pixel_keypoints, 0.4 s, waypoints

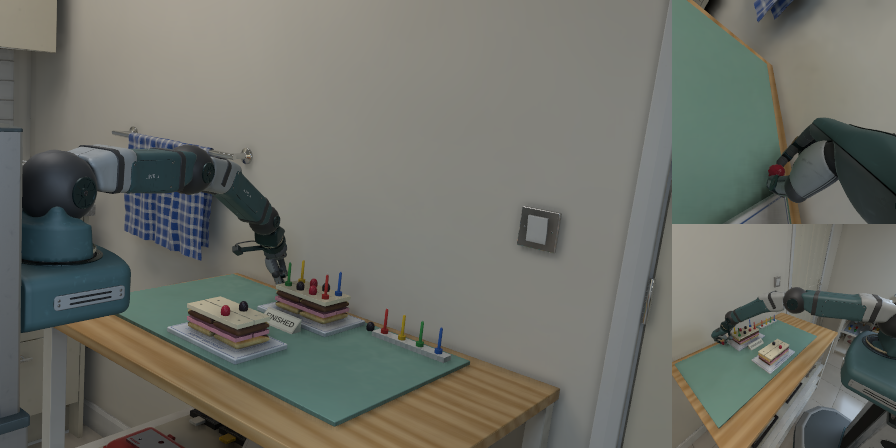R -143 168 1844, 22 96 19, 2 -19 98, 7, tips 15 30 124, 15 61 125, 6 44 71. Base. Camera 572, 10 -98 -19

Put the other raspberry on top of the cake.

R397512427408582431409579428t500502500i500498500m500500500 B500500500
